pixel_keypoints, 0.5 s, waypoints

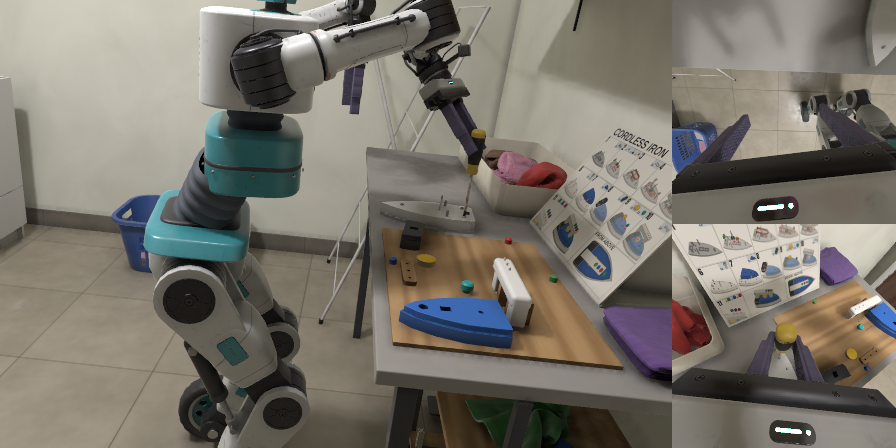R 308 -170 1229, 45 88 -12, -63 22 -74, 33. L 39 -326 1515, -10 93 36, 14 37 -92, 128. Base. Camera 451, 10 -93 -36

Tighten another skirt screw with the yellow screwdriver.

R613317506642384498632388506 L518254500518329500509315500 B500500500
